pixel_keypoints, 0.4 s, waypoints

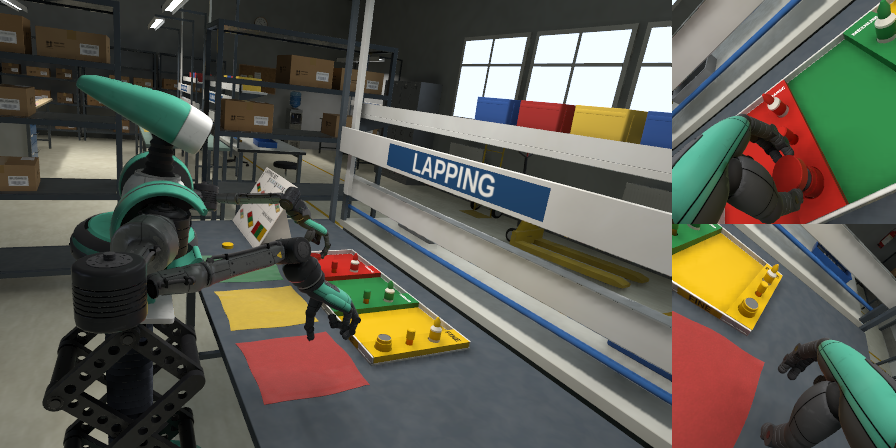R -17 233 987, -11 95 28, 94 1 35, 60, tips 15 9 124, 23 85 125, 7 84 125, -10 40 66, -22 39 60. L -71 105 1586, -11 96 27, -89 3 -46, 36, tips 15 -20 124, 24 -70 125, 6 -72 125, -10 -43 56, -22 -42 51. Base. Camera 1491, 11 -96 -27

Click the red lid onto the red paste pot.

R498584500474663500509659500t500500500i501499500m500500500r500500500l500501500 L482499503473549505484547501t502471492i498512497m500514496r500500500l500500500 B500500500
